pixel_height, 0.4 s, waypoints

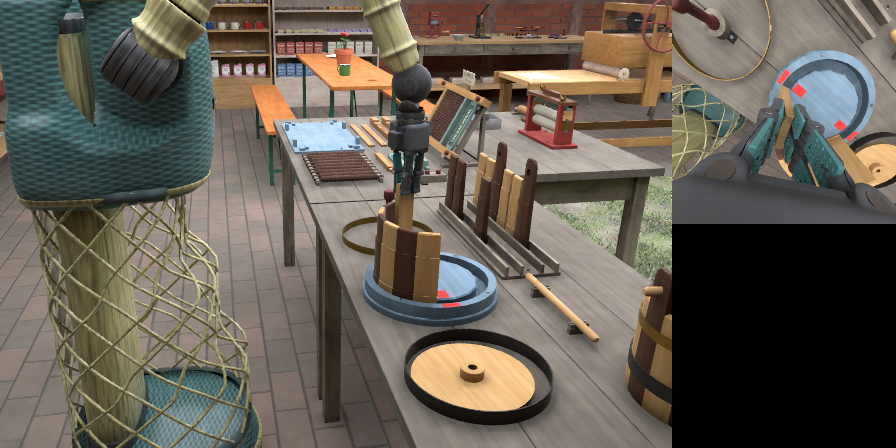R 166 444 1400, 0 100 0, 54 0 -84, 13. Base. Camera 666, 0 36 93, 100 -1 0

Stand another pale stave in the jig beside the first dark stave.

R406186218500500500487 B500500500
